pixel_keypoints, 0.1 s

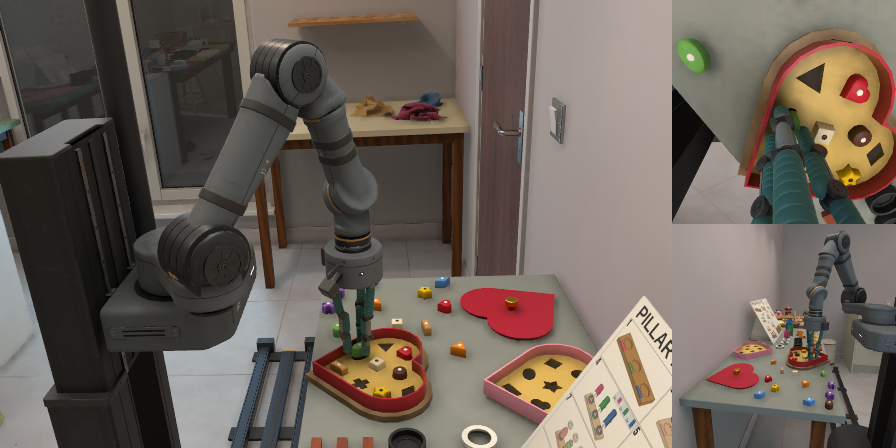R 41 221 1177, 6 92 38, 98 -13 18, 24. Base. Camera 696, -6 -92 -38

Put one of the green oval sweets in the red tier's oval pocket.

R518598503511686504531681503 B500500500
